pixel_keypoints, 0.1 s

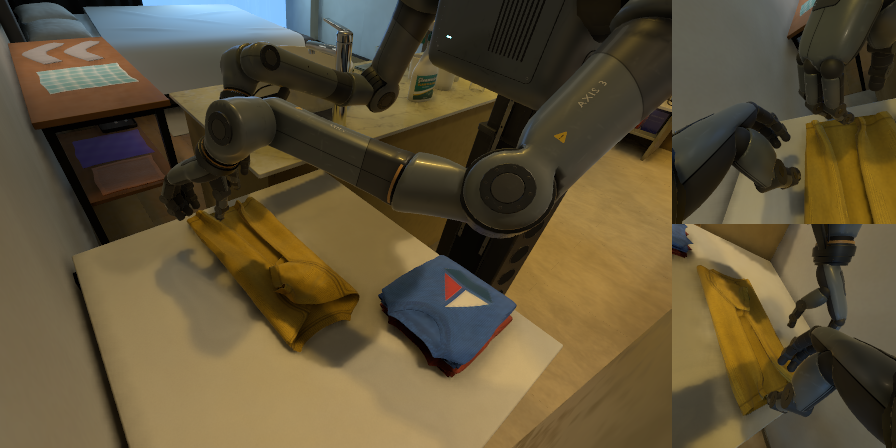R -208 -103 722, -8 78 62, -20 60 -77, 42, tips 17 18 124, 26 76 125, 6 76 125, -15 76 121. L -242 -28 625, -8 76 65, 94 27 -20, 41, tips 17 -18 124, 26 -75 124, 6 -76 125, -15 -76 121. Base. Camera 1274, 6 -77 -64

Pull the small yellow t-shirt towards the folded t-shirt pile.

R396345500409414504396438497t500501500i500499500m500500500r500500500 L355386513382480508353465513t500500500i500500500m500500500r500501500 B500500500
